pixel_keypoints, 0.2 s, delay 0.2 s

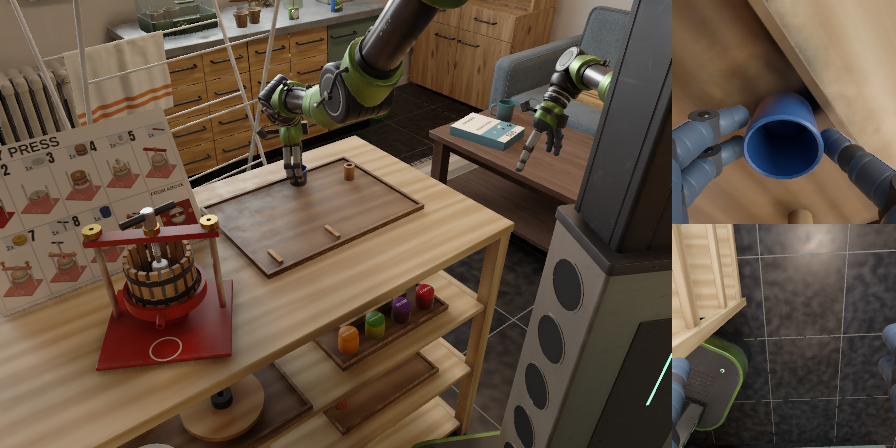R 519 -172 1402, -3 80 60, 77 -37 52, 126, tips 0 -75 146, 12 74 147, -12 74 147. L -99 -136 1399, 10 84 54, 7 -55 83, 47, tips 0 32 146, 12 -32 147, -12 -32 147. Base. Camera 718, 0 -83 -56

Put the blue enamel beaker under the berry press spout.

R711335500682412500715387500 L454355500462414494460426506t500487497i500510498m500511498 B500500500
